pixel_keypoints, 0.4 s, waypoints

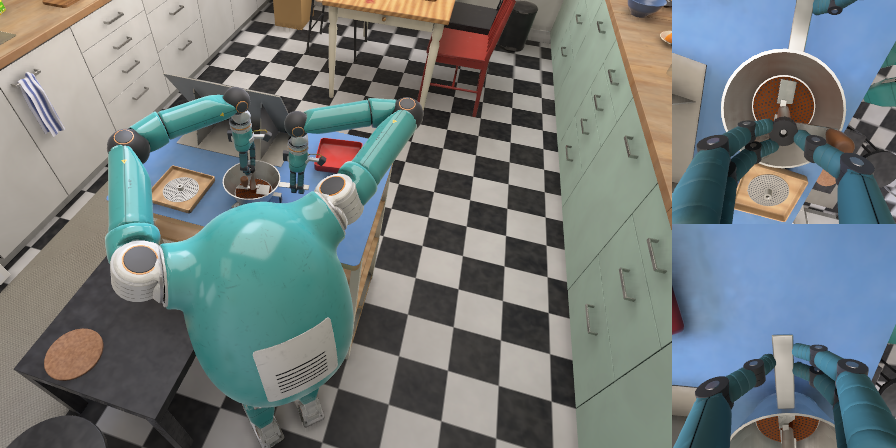R -116 -122 1346, -4 65 76, -12 75 -65, 16, tips 0 -17 144, 12 16 146, -12 16 146. L -273 -177 1313, -3 65 76, 0 76 -65, 18, tips 0 19 145, 12 -19 146, -12 -13 145. Base. Camera 1031, 3 -65 -76

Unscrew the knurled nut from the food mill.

R462398499463438496462445503t500530484i500477489m500477489 L407367500416416506411412493t500469483i500527488m500519491 B500500500
